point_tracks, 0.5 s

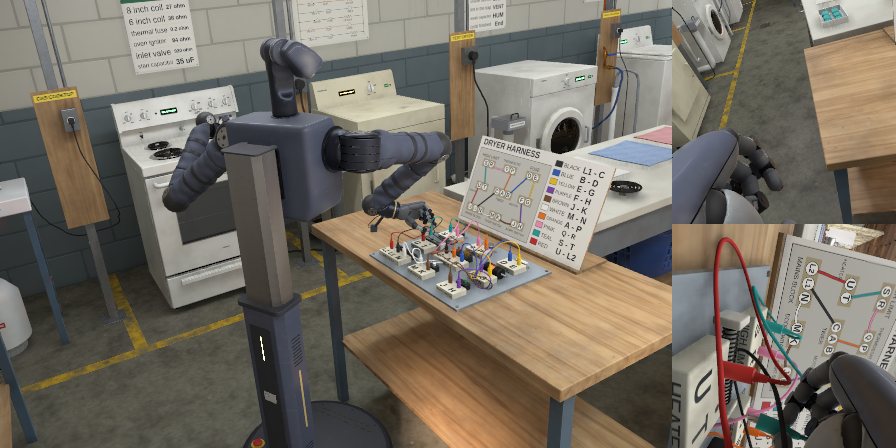R 328 20 1955, 72 59 -37, 65 -40 65, 0, tips 18 35 106, 19 55 108, 7 45 63, -10 43 56, -22 42 51. L -316 -215 2150, 32 94 13, -70 33 -64, 14, tips 17 -26 106, 17 -68 107, 6 -43 74, -10 -40 66, -21 -39 59. Base. Camera 865, -8 -92 -38
0: (405.3, 208.3, 1.999)
1: (431.2, 230.1, 1.948)
2: (434.4, 227.7, 1.961)
3: (0.018, 0.035, 0.106)
4: (0.019, 0.055, 0.108)
5: (0.007, 0.045, 0.063)
6: (-0.010, 0.043, 0.056)
7: (-0.022, 0.042, 0.051)
10: (238.1, 133.4, 2.135)
11: (245.6, 165.8, 2.139)
12: (252.9, 163.4, 2.161)
13: (0.017, -0.026, 0.106)
14: (0.017, -0.068, 0.107)
15: (0.006, -0.043, 0.074)
16: (-0.010, -0.040, 0.066)
17: (-0.021, -0.039, 0.059)
base: (0.000, 0.000, 0.000)

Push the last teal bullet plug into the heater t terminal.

0: (405.2, 210.3, 2.001)
1: (431.2, 231.9, 1.950)
2: (434.4, 229.5, 1.963)
3: (0.019, 0.047, 0.100)
4: (0.021, 0.044, 0.101)
5: (0.007, 0.045, 0.062)
7: (-0.022, 0.043, 0.050)
10: (238.2, 133.4, 2.134)
11: (245.6, 165.8, 2.138)
12: (253.0, 163.4, 2.160)
13: (0.017, -0.027, 0.106)
